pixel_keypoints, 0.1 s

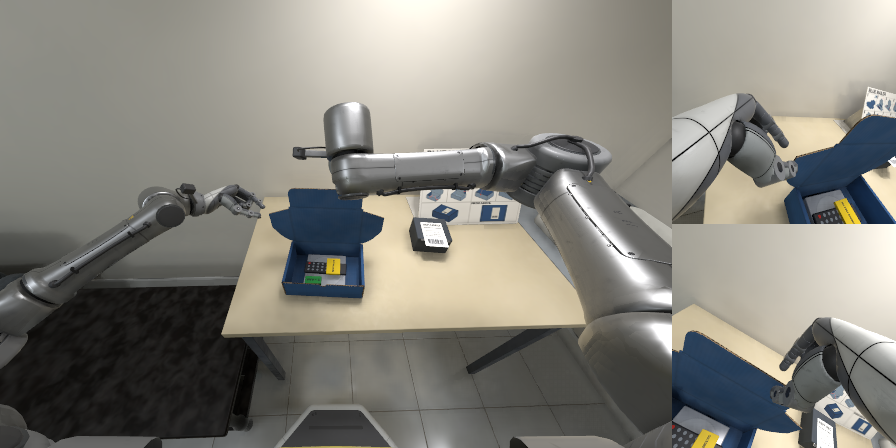R 9 -105 588, 0 62 79, 5 -79 62, 14, tips 15 29 134, 17 72 135, 6 47 80, -11 43 72. L -233 -43 673, 81 44 38, -5 71 -70, 11, tips 15 -31 134, 16 -70 135, 7 -47 81, -11 -43 71. Base. Head 0 45. Camera 666, 0 -70 -71

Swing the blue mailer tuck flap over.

R503385523502451516503437523t500500500i500501500m500500500r500500500 L382448500422481505424473496t500500500i499500500m500500500r500500500 B500500500
